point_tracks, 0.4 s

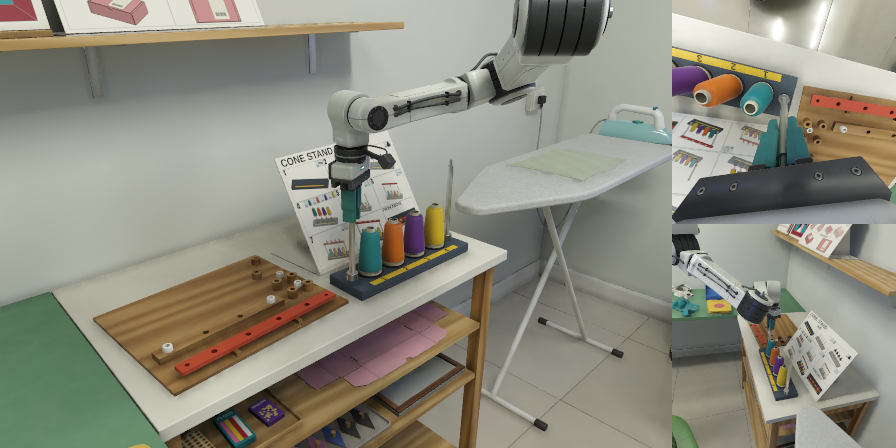R 34 -20 1144, 2 93 38, -43 35 -83, 13. Base. Camera 1396, -2 -93 -38
0: (349.9, 159.8, 1.099)
1: (353.7, 211.3, 1.158)
2: (347.4, 216.5, 1.130)
base: (0.000, 0.000, 0.000)

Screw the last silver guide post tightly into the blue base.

0: (350.3, 160.1, 1.098)
1: (355.4, 213.7, 1.145)
2: (346.5, 214.7, 1.141)
